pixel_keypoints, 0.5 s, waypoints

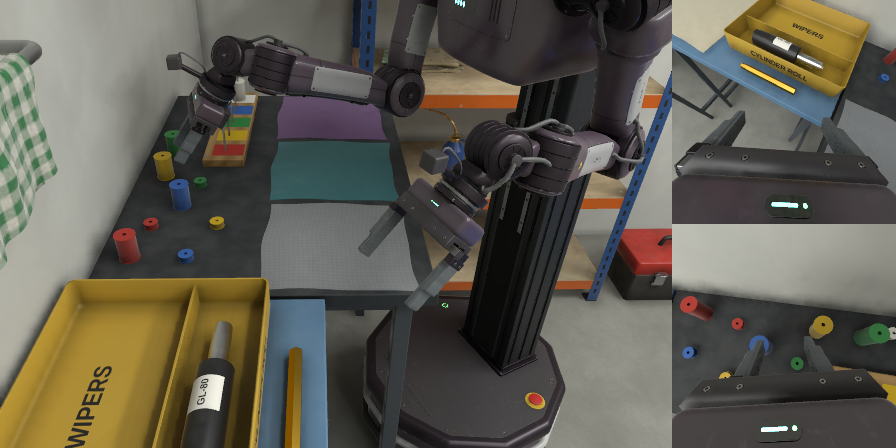R -299 -146 1089, -57 74 36, -26 -57 78, 57. L 73 64 750, -64 75 15, -45 -53 72, 110. Base. Camera 1422, 1 -81 -58

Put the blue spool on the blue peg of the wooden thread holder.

R374374498345464496342434496 L614468500 B500500500
